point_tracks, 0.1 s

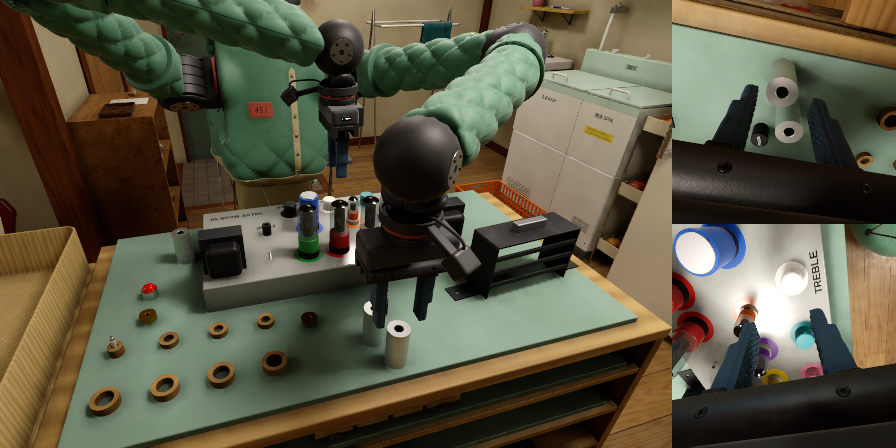R 3 -112 790, 0 86 51, -25 -49 83, 45. L 81 113 527, 0 86 51, -97 13 -22, 45. Base. Camera 470, 0 -86 -51
0: (336.6, 101.3, 0.729)
1: (341.1, 171.3, 0.762)
2: (332.4, 158.5, 0.817)
10: (407.5, 232.0, 0.466)
11: (374.4, 316.0, 0.520)
12: (422.3, 307.2, 0.534)
base: (0.000, 0.000, 0.000)

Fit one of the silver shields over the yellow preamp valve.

0: (308.3, 102.3, 0.712)
1: (314.1, 173.9, 0.746)
2: (307.0, 160.6, 0.800)
10: (407.3, 234.9, 0.468)
11: (374.3, 318.4, 0.522)
12: (422.0, 309.6, 0.537)
base: (0.000, 0.000, -0.001)
